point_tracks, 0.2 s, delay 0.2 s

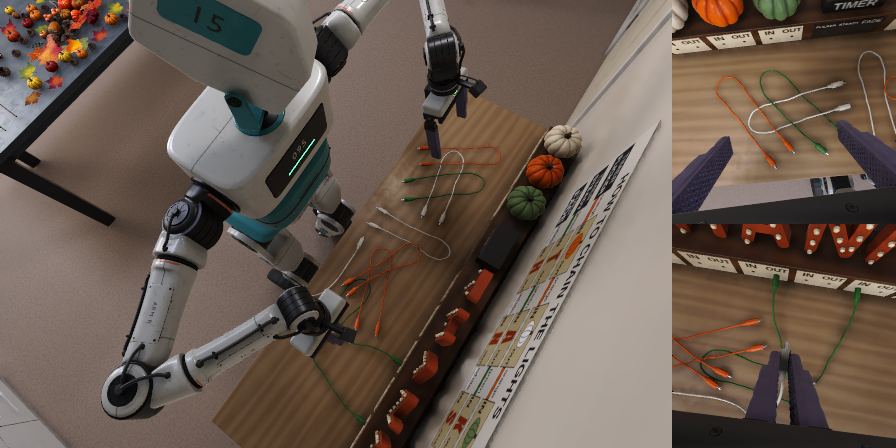R 9 261 912, 29 44 85, -57 80 -21, 11. L 291 -234 1014, 30 44 85, -54 81 -23, 128. Base. Camera 1123, -9 -32 -94
0: (322.4, 324.1, 0.810)
1: (342.9, 329.7, 0.915)
2: (335.2, 341.3, 0.908)
10: (445.1, 99.5, 0.912)
11: (434.4, 154.5, 0.997)
12: (461.4, 110.9, 1.031)
base: (0.000, 0.000, 0.000)

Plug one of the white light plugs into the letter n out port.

0: (329.9, 364.0, 0.860)
1: (347.1, 367.4, 0.964)
2: (342.5, 374.5, 0.960)
10: (445.1, 99.6, 0.912)
11: (434.4, 154.5, 0.997)
12: (461.5, 110.9, 1.031)
